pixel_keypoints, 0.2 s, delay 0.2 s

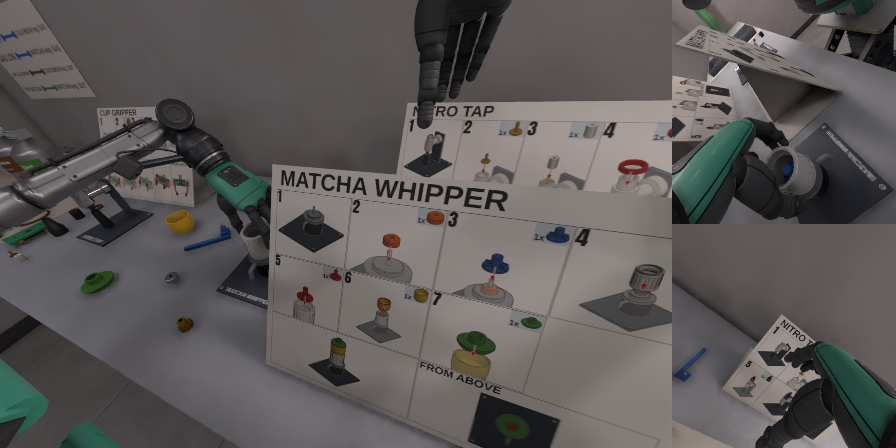R 113 -147 271, 9 76 64, 36 -62 69, 96, tips 15 -12 123, 21 106 124, 4 106 125, -13 107 122, -28 104 102. L -155 22 436, 9 76 64, -88 -25 41, 67, tips 15 -5 125, 24 -87 125, 6 -87 125, -10 -41 61, -22 -40 54. Base. Head 22 27. Camera 1203, -9 -76 -64

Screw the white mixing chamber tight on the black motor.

R616113501 L396434499395524441444505560t500499500i500500500m501500500r500500503l501501504 B500500500
